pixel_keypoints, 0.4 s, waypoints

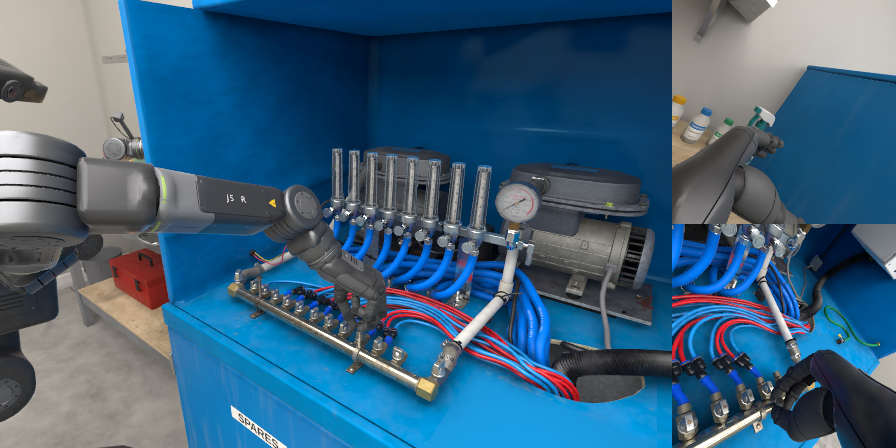R 38 164 649, 0 94 35, 100 1 -2, 1, tips 15 38 124, 25 57 126, 6 51 123, -9 40 60, -21 39 54. L -423 -226 1129, 84 32 -45, -55 53 -65, 96, tips 15 12 123, 21 -106 124, 4 -106 125, -13 -107 122, -28 -104 102. Camera 1315, 0 -94 -34

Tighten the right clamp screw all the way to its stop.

R523548499518647492526642506t501510497i497491496m500500501r499501498l500501498 L328369500338395500370371500
